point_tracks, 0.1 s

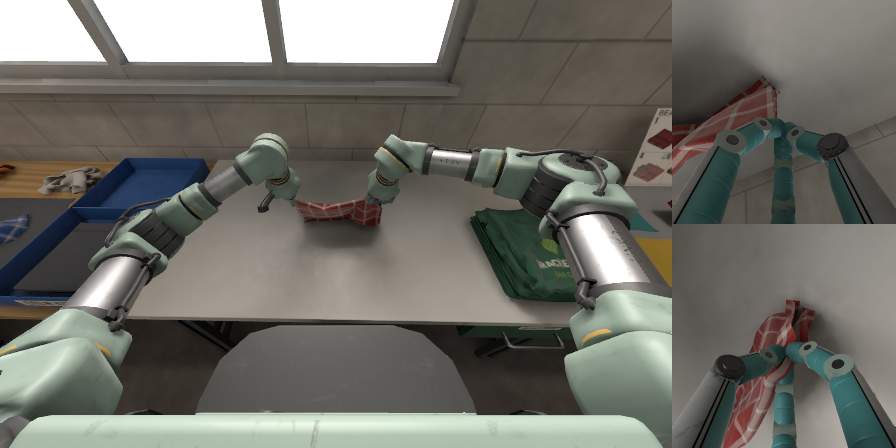R 130 -83 714, 0 26 96, 1 96 -26, 3, tips 0 -7 147, 9 5 148, -8 6 148. L -145 -84 714, 0 27 96, -100 0 0, 0, tips 0 3 147, 8 -3 147, -7 -5 147. Base. Head 0 49. Camera 1466, 0 -66 -75
0: (383.8, 180.3, 0.598)
1: (375.6, 193.8, 0.717)
2: (376.0, 200.4, 0.711)
3: (0.000, -0.007, 0.147)
4: (0.009, 0.005, 0.148)
5: (-0.008, 0.006, 0.148)
10: (280.6, 179.7, 0.599)
11: (286.4, 196.7, 0.714)
12: (292.7, 196.7, 0.714)
13: (0.000, 0.003, 0.147)
14: (0.008, -0.003, 0.147)
15: (-0.007, -0.005, 0.147)
base: (0.000, 0.000, 0.000)
head: (0.000, 0.850)

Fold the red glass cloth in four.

0: (383.7, 194.3, 0.599)
1: (375.6, 206.1, 0.717)
2: (376.0, 212.1, 0.712)
3: (0.000, 0.005, 0.141)
4: (-0.008, -0.004, 0.138)
5: (0.007, -0.004, 0.138)
10: (280.8, 194.0, 0.600)
11: (284.1, 208.8, 0.716)
12: (295.1, 208.8, 0.716)
13: (0.000, -0.014, 0.137)
14: (-0.013, 0.007, 0.133)
15: (0.014, 0.008, 0.132)
